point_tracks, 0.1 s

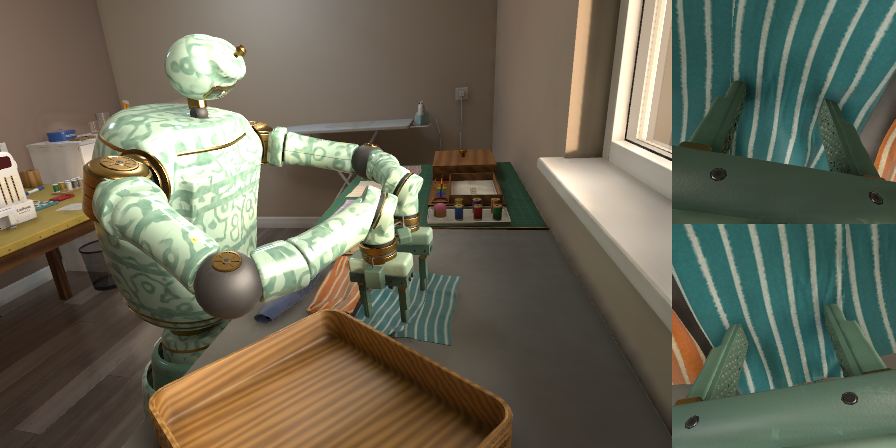R 97 169 833, 14 92 36, 90 3 -44, 63. L 154 128 938, 9 96 25, -93 -1 37, 58. Base. Camera 454, -8 -94 -33
0: (378.6, 255.1, 0.790)
1: (365.4, 308.4, 0.851)
2: (406.2, 313.7, 0.815)
10: (403.0, 228.8, 0.908)
11: (388.4, 281.0, 0.953)
12: (424.2, 283.2, 0.923)
base: (0.000, 0.000, 0.000)

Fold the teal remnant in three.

0: (381.0, 255.9, 0.788)
1: (366.9, 309.2, 0.850)
2: (409.3, 314.7, 0.813)
10: (404.8, 229.8, 0.907)
11: (389.3, 282.0, 0.952)
12: (426.6, 284.3, 0.921)
